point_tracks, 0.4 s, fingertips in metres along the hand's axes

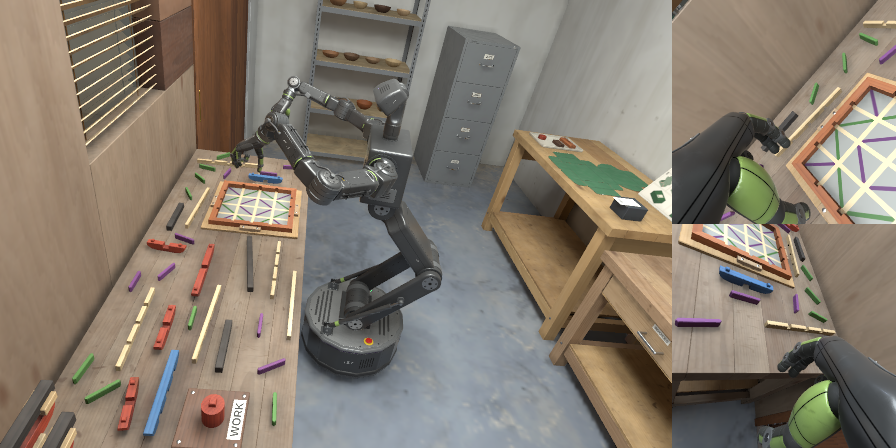R -280 -501 2217, -14 82 55, -52 41 -75, 66, tips 15 6 124, 24 86 126, 6 88 125, -10 40 66, -22 39 60. L -318 -210 1577, -13 83 55, 95 25 -16, 66, tips 15 -6 124, 24 -86 126, 6 -88 125, -10 -40 66, -22 -39 59. Base. Camera 984, 14 -83 -54
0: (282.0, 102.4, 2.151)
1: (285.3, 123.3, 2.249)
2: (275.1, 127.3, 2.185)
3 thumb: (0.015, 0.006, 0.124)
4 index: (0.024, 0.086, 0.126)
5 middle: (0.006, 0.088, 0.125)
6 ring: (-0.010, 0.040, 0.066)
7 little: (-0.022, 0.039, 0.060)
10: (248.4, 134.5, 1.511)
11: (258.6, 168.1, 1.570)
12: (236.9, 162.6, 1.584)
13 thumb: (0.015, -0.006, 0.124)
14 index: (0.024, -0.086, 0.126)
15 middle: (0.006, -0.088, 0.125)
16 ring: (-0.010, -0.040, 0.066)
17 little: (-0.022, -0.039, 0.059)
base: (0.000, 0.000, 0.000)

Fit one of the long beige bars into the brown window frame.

0: (282.1, 102.4, 2.152)
1: (283.4, 124.1, 2.237)
2: (277.4, 126.4, 2.199)
3 thumb: (0.015, 0.024, 0.124)
4 index: (0.024, 0.066, 0.126)
5 middle: (0.006, 0.069, 0.125)
6 ring: (-0.010, 0.040, 0.067)
7 little: (-0.021, 0.039, 0.060)
10: (224.2, 157.3, 1.526)
11: (229.9, 189.0, 1.585)
12: (218.6, 184.6, 1.600)
13 thumb: (0.015, -0.023, 0.124)
14 index: (0.024, -0.065, 0.126)
15 middle: (0.006, -0.068, 0.125)
16 ring: (-0.010, -0.040, 0.067)
17 little: (-0.021, -0.039, 0.059)
